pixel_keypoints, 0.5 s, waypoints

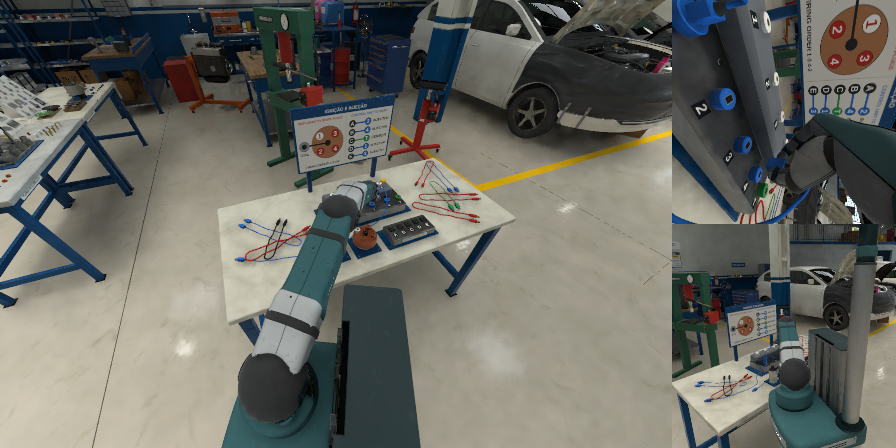R 190 -132 1108, 61 31 73, -34 -73 59, 5, tips 16 33 124, 16 61 125, 6 45 63. Base. Head -85 45. Camera 1628, 0 -71 -71

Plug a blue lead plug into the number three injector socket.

R526440500541458504539456496t501511497i502489497m500500500 B460498556 E499500
